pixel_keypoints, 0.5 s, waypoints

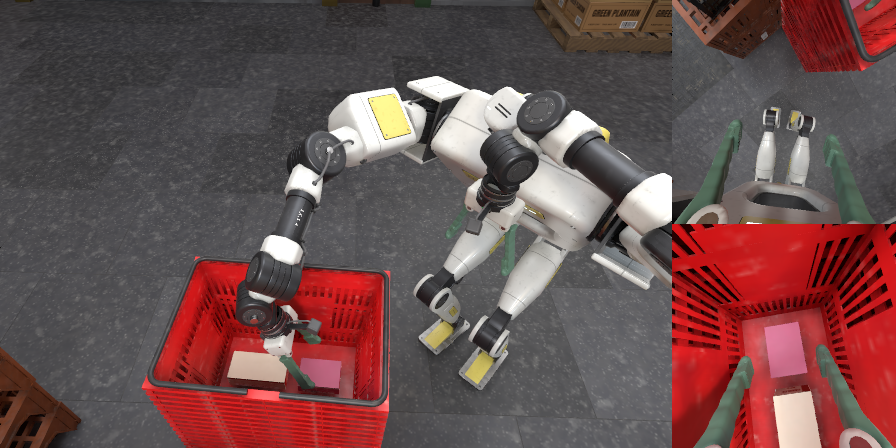R -61 321 1020, 40 67 63, -10 71 -70, 97. L 303 54 924, 4 67 74, -68 -52 51, 124. Camera 1669, 0 -70 -72

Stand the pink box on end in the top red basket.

R450687546476692538470754548 L653478500
